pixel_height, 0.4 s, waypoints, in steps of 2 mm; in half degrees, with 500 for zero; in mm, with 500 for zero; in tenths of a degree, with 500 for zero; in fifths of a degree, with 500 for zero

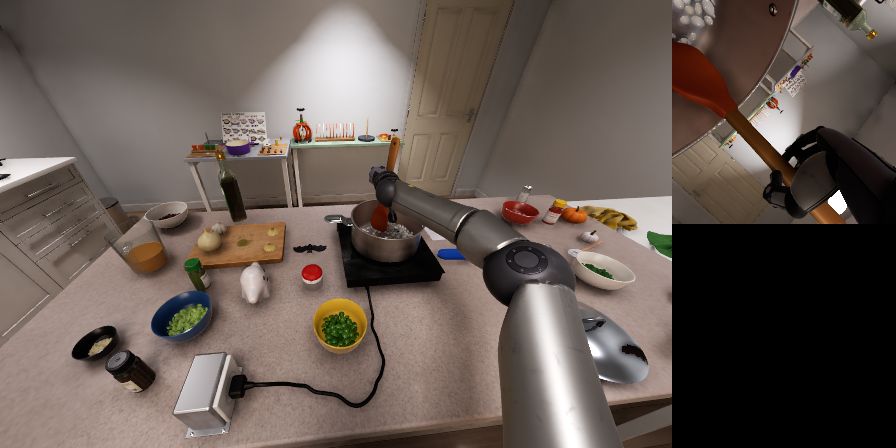R 167 287 658, 65 18 74, -75 0 66, 7, tips 15 25 91, 15 52 91, 5 38 53, -8 37 47. Base. Head -6 35. Camera 1466, 0 58 81, 100 0 0

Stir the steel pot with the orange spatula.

R407174589500500500493t503523486i505477484m500500500r500500500 B500500500
